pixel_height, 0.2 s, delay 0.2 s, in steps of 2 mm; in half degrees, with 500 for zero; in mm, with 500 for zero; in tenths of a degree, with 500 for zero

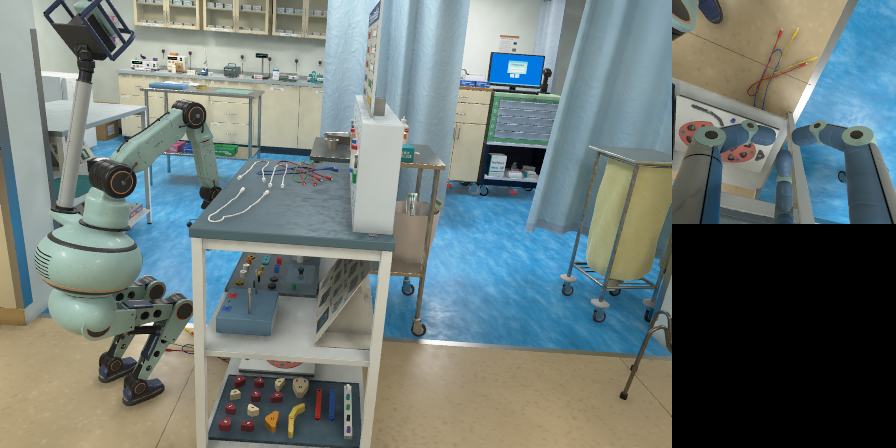R -480 860 2040, -1 100 1, 15 -1 99, 21, tips 0 -19 133, 16 9 132, -16 9 133. Base. Camera 1336, 2 33 94, 100 -7 0

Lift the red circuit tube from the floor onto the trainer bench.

R212276175500522499500i499500500m500500500
